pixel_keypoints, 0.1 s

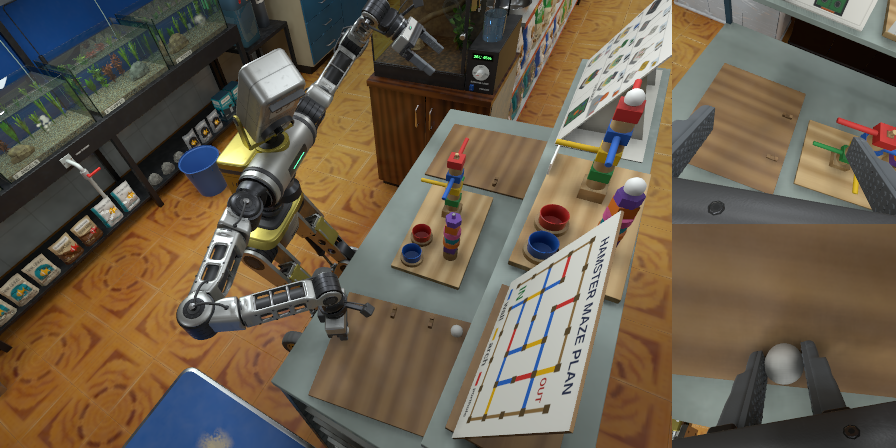R 20 280 1072, 19 64 75, -2 76 -65, 29. L 276 -464 1140, 81 54 22, -34 75 -57, 110. Base. Camera 1010, -16 -64 -75

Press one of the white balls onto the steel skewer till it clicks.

R498623500507645498507667503 B500500500
